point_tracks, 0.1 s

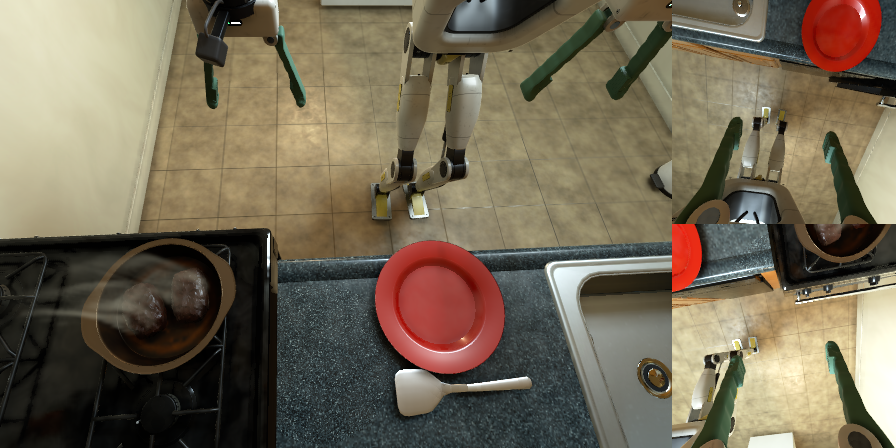R -127 -205 513, -4 38 92, -100 4 -6, 124. L 359 -205 482, -4 38 92, -100 4 -6, 124. Camera 673, 4 -38 -92
0: (238.1, 23.5, 0.402)
1: (300.8, 94.6, 0.517)
2: (210.0, 96.0, 0.508)
10: (647.9, 6.9, 0.371)
11: (526.9, 87.7, 0.477)
12: (617.5, 86.3, 0.486)

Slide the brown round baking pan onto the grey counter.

0: (241.6, 40.4, 0.423)
1: (301.1, 105.2, 0.538)
2: (213.9, 106.7, 0.529)
10: (630.7, 26.6, 0.392)
11: (518.0, 99.3, 0.498)
12: (604.6, 98.1, 0.508)
